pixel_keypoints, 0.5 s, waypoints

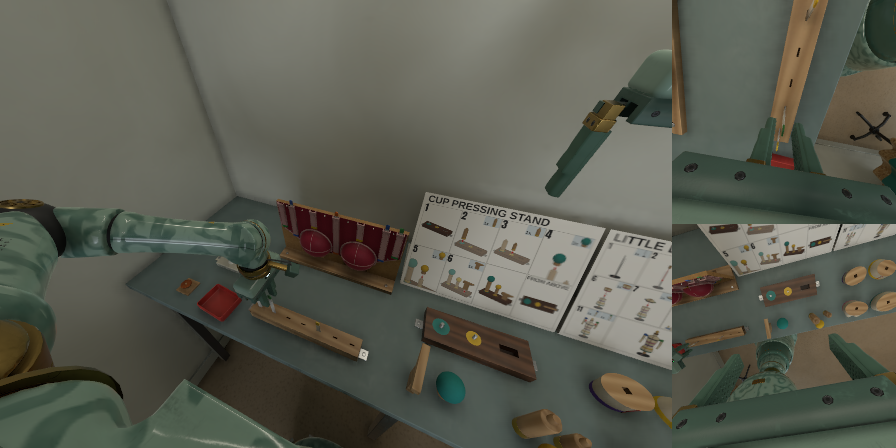R 310 -31 240, 0 74 67, 93 25 -28, 110. L -173 188 576, 1 74 67, -38 62 -68, 22. Base. Head 22 42. Camera 636, 0 -74 -67

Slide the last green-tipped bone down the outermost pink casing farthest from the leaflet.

R895248500 L420566498429613512434603486 B500500500 E499499
